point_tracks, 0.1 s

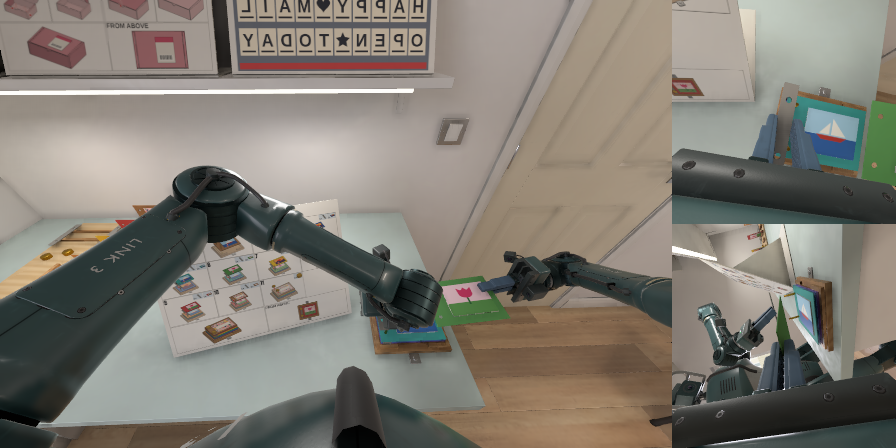R 349 152 528, -98 21 -1, 16 76 63, 4. L 98 177 497, -4 37 93, 100 -2 4, 18. Base. Head 4 39. Camera 556, 0 -78 -63
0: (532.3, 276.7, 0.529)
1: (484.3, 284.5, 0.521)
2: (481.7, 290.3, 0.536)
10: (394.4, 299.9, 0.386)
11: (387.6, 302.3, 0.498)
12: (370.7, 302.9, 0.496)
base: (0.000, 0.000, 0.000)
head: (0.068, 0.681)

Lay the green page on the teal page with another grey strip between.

0: (532.6, 277.0, 0.529)
1: (484.3, 285.3, 0.521)
2: (482.1, 290.2, 0.534)
10: (394.3, 301.1, 0.386)
11: (385.5, 303.3, 0.498)
12: (372.7, 303.7, 0.497)
head: (0.068, 0.678)
